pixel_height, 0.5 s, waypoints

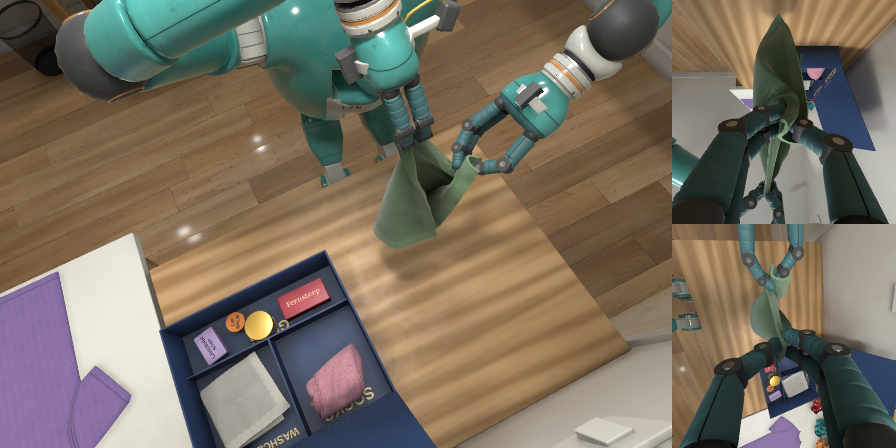R 48 429 296, 27 93 -25, 33 -34 -88, 0, tips 0 -9 147, 12 6 147, -12 7 148. L 141 534 308, -69 61 -39, 44 -8 -89, 0, tips 0 8 146, 12 -6 147, -12 -6 147. Base. Camera 852, -9 92 38, 100 9 0

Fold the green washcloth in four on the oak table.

R407131423t500514494i500491496m500487495 L466164317500500500500t500488495i500510496m500508496
